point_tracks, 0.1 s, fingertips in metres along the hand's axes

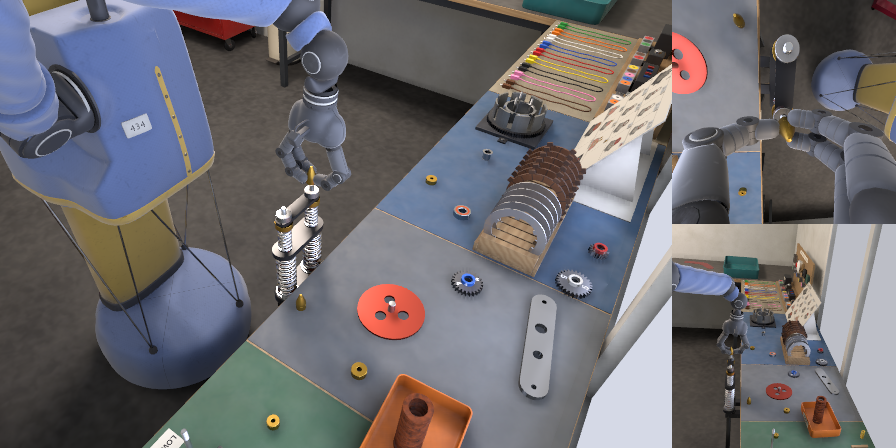R -47 -87 985, -11 70 71, -82 -47 34, 7, tips 0 -16 158, 15 13 160, -15 14 160. Base. Camera 782, 3 -73 -68
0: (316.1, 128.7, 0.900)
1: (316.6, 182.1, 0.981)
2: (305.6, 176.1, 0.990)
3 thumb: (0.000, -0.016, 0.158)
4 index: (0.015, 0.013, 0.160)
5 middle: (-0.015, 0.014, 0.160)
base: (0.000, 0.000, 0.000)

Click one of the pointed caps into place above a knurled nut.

0: (315.8, 130.0, 0.901)
1: (314.9, 182.4, 0.983)
2: (306.8, 178.0, 0.990)
3 thumb: (0.000, -0.011, 0.156)
4 index: (0.015, 0.010, 0.158)
5 middle: (-0.015, 0.008, 0.157)
